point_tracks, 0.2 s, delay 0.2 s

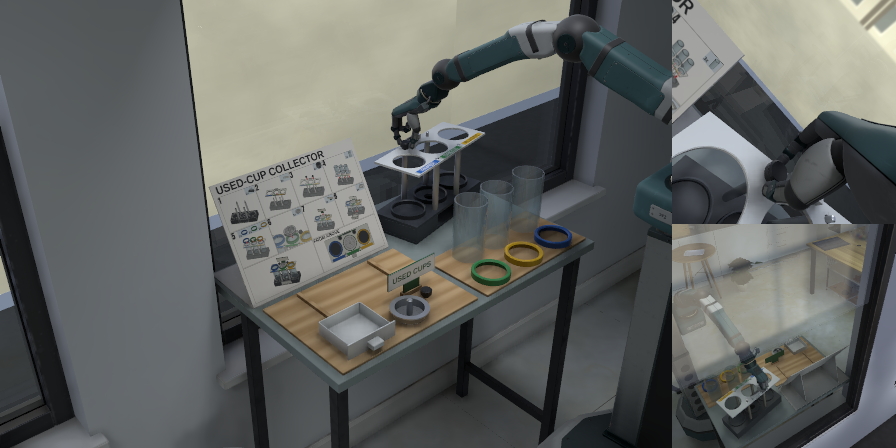R 184 -218 2078, 3 87 50, -74 -32 59, 14, tips 15 26 125, 15 65 125, 7 45 70. Base. Camera 1077, -3 -87 -50
0: (405.1, 98.2, 2.018)
1: (409.3, 142.6, 2.068)
2: (399.2, 139.3, 2.088)
3: (0.015, 0.026, 0.125)
4: (0.015, 0.065, 0.125)
5: (0.007, 0.045, 0.070)
base: (0.000, 0.000, 0.000)

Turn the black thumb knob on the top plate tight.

0: (405.1, 98.0, 2.018)
1: (408.7, 142.2, 2.069)
2: (399.9, 139.3, 2.086)
3: (-0.001, 0.030, 0.124)
4: (0.031, 0.061, 0.125)
5: (0.007, 0.045, 0.069)
